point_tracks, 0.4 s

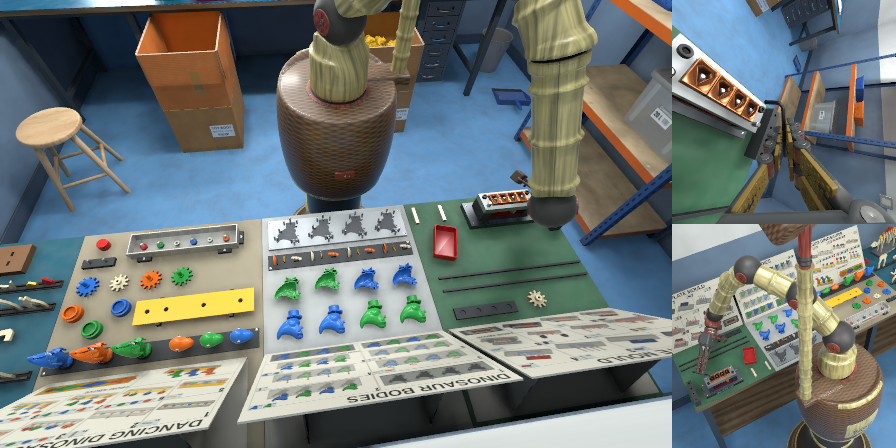R 558 -93 875, 50 -21 84, 43 -78 -46, 5. Base. Camera 800, 2 -56 -83
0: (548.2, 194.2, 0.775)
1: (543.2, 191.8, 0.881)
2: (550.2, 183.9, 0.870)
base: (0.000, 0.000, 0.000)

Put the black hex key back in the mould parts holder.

0: (536.3, 175.6, 0.761)
1: (516.8, 187.3, 0.879)
2: (520.5, 180.5, 0.877)
